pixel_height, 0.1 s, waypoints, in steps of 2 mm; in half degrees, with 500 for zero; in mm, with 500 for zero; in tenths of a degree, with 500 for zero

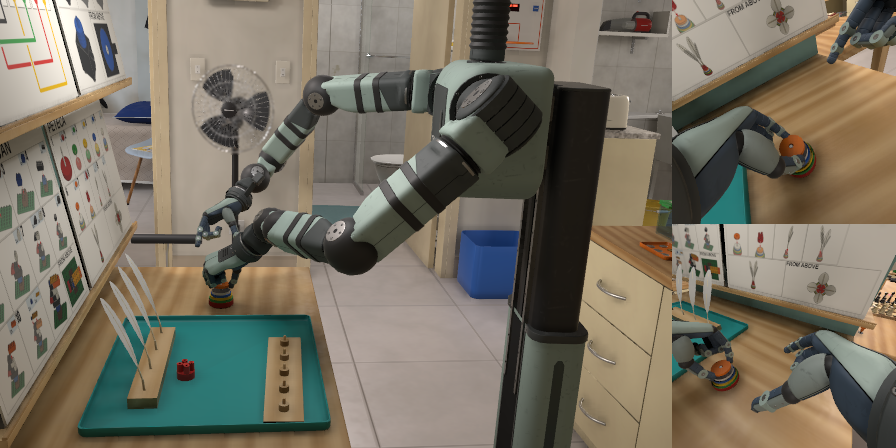R -245 461 1478, 15 71 -69, -98 1 -21, 52, tips 13 -5 105, 13 84 105, 5 37 62, -8 34 55. L -221 516 1362, -7 90 43, 99 1 15, 17, tips 13 -19 104, 13 -58 105, 6 -38 53, -9 -36 47. Base. Camera 1364, 1 27 96, 100 -4 0

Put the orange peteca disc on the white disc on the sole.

R217241452500501501501t500499500i500500500m500500500r500500500 L219285422500500500485t501489498i501511497m500500500r500500500 B500500500
